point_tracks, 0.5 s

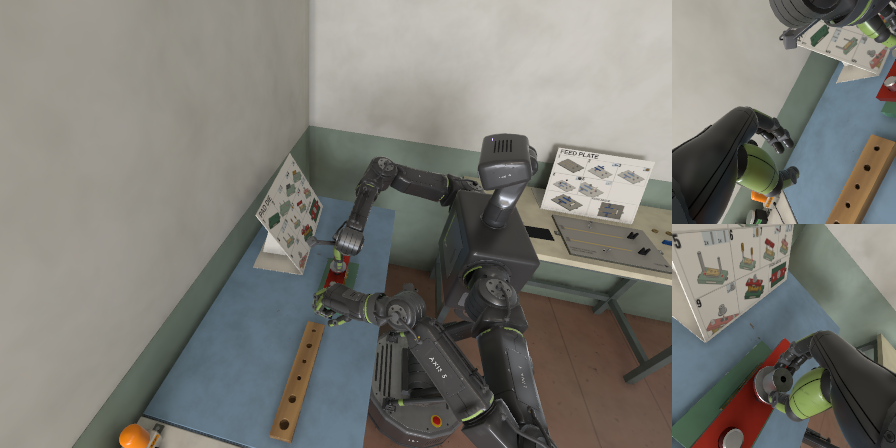R 11 124 1026, -6 75 65, 0 -66 76, 23, tips 15 27 124, 24 66 125, 6 64 125, -10 43 56, -22 42 51. L -23 220 743, -49 67 56, 67 70 -25, 24, tips 15 -27 124, 24 -66 125, 6 -67 125, -10 -41 66, -21 -39 60. Base. Camera 1758, 6 -75 -66
0: (340.8, 233.8, 0.947)
1: (338.3, 265.1, 1.010)
2: (338.2, 255.4, 1.042)
3: (0.015, 0.027, 0.124)
4: (0.024, 0.066, 0.125)
5: (0.006, 0.064, 0.125)
6: (-0.010, 0.043, 0.056)
7: (-0.022, 0.042, 0.051)
10: (351.3, 286.9, 0.676)
11: (331.4, 321.6, 0.737)
12: (319.4, 307.4, 0.748)
13: (0.015, -0.027, 0.124)
14: (0.024, -0.066, 0.125)
15: (0.006, -0.067, 0.125)
16: (-0.010, -0.041, 0.066)
17: (-0.021, -0.039, 0.060)
base: (0.000, 0.000, 0.000)

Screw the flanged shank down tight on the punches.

0: (340.2, 233.7, 0.948)
1: (341.2, 265.8, 1.008)
2: (335.0, 254.6, 1.044)
3: (0.015, 0.020, 0.124)
4: (0.024, 0.073, 0.125)
5: (0.006, 0.071, 0.125)
6: (-0.011, 0.043, 0.057)
7: (-0.022, 0.041, 0.051)
10: (351.2, 287.1, 0.676)
11: (331.2, 321.8, 0.737)
12: (319.2, 307.6, 0.748)
15: (0.006, -0.068, 0.125)
